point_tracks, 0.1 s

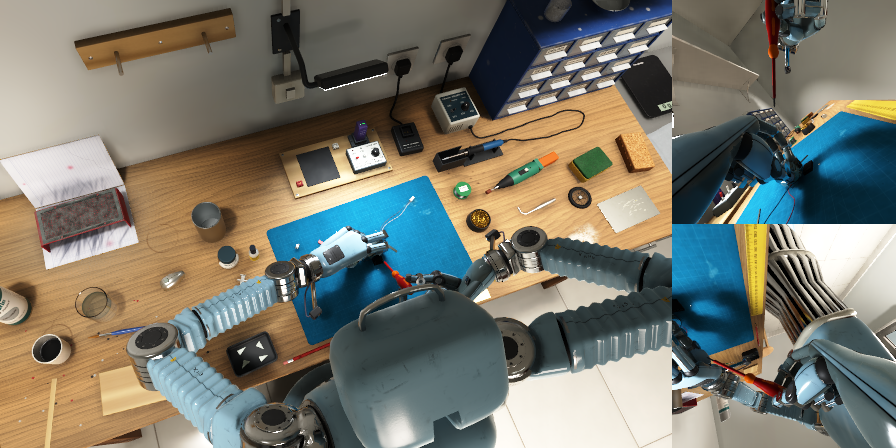R 145 126 1010, -93 -35 -8, -36 91 22, 15, tips 17 72 126, 25 103 127, 7 103 127, -10 65 57, -22 62 51. L 82 65 1222, 34 10 94, -80 56 23, 15, tips 15 -73 127, 27 -103 128, 7 -106 128, -10 -65 57, -22 -62 51. Camera 1187, 8 -36 -93
0: (463.1, 307.0, 1.020)
1: (411.3, 279.1, 1.006)
2: (404.5, 294.4, 1.014)
3: (0.017, 0.072, 0.126)
4: (0.025, 0.103, 0.127)
5: (0.007, 0.103, 0.127)
6: (-0.010, 0.065, 0.057)
7: (-0.022, 0.062, 0.051)
10: (354.1, 247.3, 1.110)
11: (363.3, 254.0, 1.226)
12: (375.2, 245.9, 1.218)
13: (0.015, -0.073, 0.127)
14: (0.027, -0.103, 0.128)
15: (0.007, -0.106, 0.128)
16: (-0.010, -0.065, 0.057)
17: (-0.022, -0.062, 0.051)

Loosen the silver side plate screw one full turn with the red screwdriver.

0: (463.0, 307.0, 1.020)
1: (409.9, 282.1, 1.008)
2: (405.8, 291.2, 1.013)
3: (0.018, 0.086, 0.121)
4: (0.023, 0.093, 0.124)
5: (0.006, 0.095, 0.124)
7: (-0.021, 0.062, 0.051)
10: (354.2, 247.2, 1.110)
11: (365.8, 252.2, 1.225)
12: (372.6, 247.6, 1.220)
13: (0.017, -0.084, 0.124)
14: (0.025, -0.097, 0.126)
15: (0.006, -0.098, 0.125)
16: (-0.010, -0.065, 0.059)
17: (-0.021, -0.062, 0.053)
